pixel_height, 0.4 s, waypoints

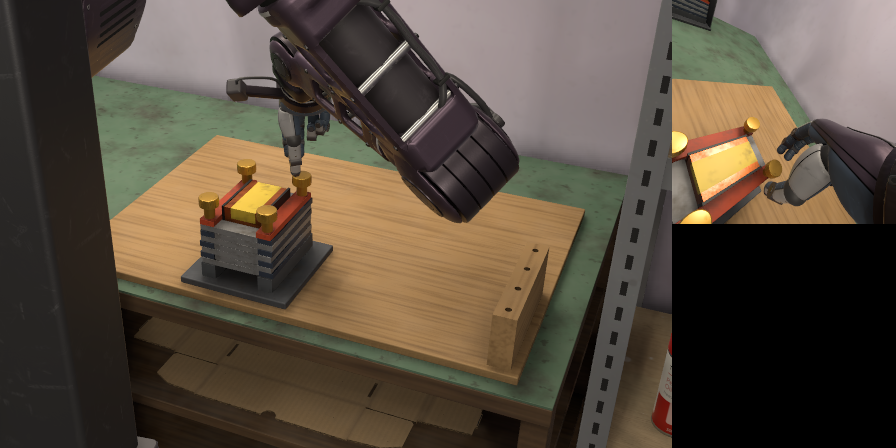R -46 534 1062, 1 100 0, -7 0 100, 36, tips 12 15 104, 20 64 105, 5 64 105, -9 34 56, -18 33 50. Base. Camera 700, 1 51 86, 100 -1 0

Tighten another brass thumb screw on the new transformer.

R285162170500433501500t500500500i500500500m500500500r500500500l500500500 B500500500
